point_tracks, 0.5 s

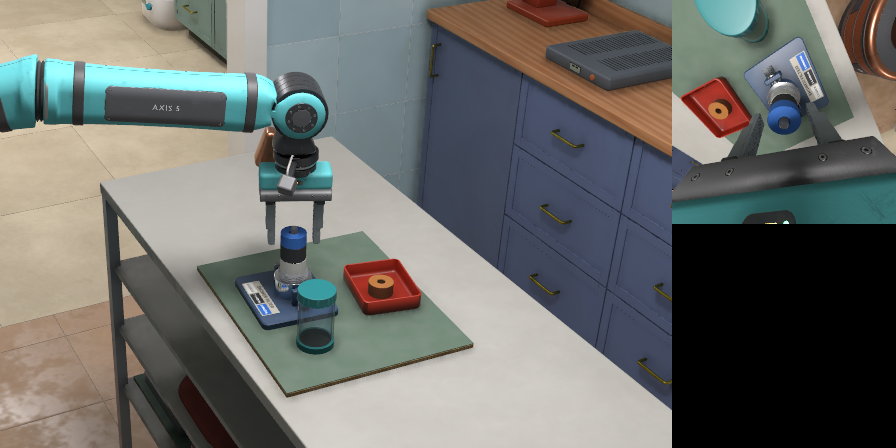R -67 18 1783, -4 87 50, -99 2 -11, 60. Camera 1024, 4 -87 -49
0: (294.6, 166.8, 1.723)
1: (317.9, 233.6, 1.787)
2: (267.6, 234.5, 1.778)

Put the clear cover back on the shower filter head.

0: (307.8, 173.7, 1.656)
1: (332.7, 236.7, 1.737)
2: (277.7, 250.9, 1.692)
